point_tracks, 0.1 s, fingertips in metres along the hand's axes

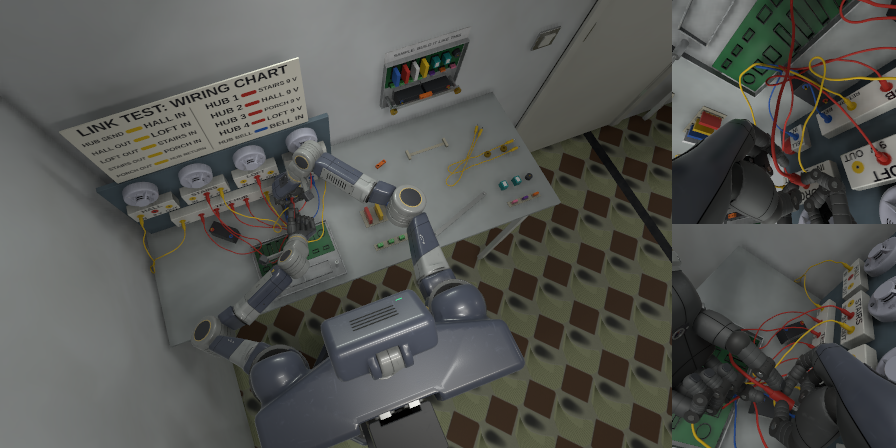R -141 -71 1355, 21 36 91, -96 25 12, 0, tips 18 35 107, 19 55 108, 6 45 63, -10 43 56, -22 42 51. L -133 -46 1336, -17 -92 34, -28 -29 -92, 16, tips 15 -25 124, 15 -69 125, 6 -43 74, -10 -40 66, -21 -39 59. Base. Camera 1474, -3 -36 -93
0: (279.2, 184.5, 1.246)
1: (294.4, 200.3, 1.354)
2: (288.4, 201.9, 1.356)
3 thumb: (0.018, 0.035, 0.107)
4 index: (0.019, 0.055, 0.108)
5 middle: (0.006, 0.045, 0.063)
6 ring: (-0.010, 0.043, 0.056)
7 little: (-0.022, 0.042, 0.051)
10: (298.3, 244.2, 1.295)
11: (291.1, 206.8, 1.319)
12: (295.3, 210.4, 1.352)
13 thumb: (0.015, -0.025, 0.124)
14 index: (0.015, -0.069, 0.125)
15 middle: (0.006, -0.043, 0.074)
16 ring: (-0.010, -0.040, 0.066)
17 little: (-0.021, -0.039, 0.059)
base: (0.000, 0.000, 0.000)

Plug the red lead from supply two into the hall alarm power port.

0: (279.2, 184.5, 1.246)
1: (294.3, 200.3, 1.354)
2: (288.4, 201.9, 1.356)
3 thumb: (0.018, 0.046, 0.102)
4 index: (0.022, 0.041, 0.097)
6 ring: (-0.010, 0.043, 0.055)
10: (298.1, 244.1, 1.294)
11: (291.1, 207.0, 1.321)
12: (294.9, 210.2, 1.350)
13 thumb: (0.015, -0.030, 0.124)
14 index: (0.015, -0.065, 0.125)
15 middle: (0.006, -0.044, 0.074)
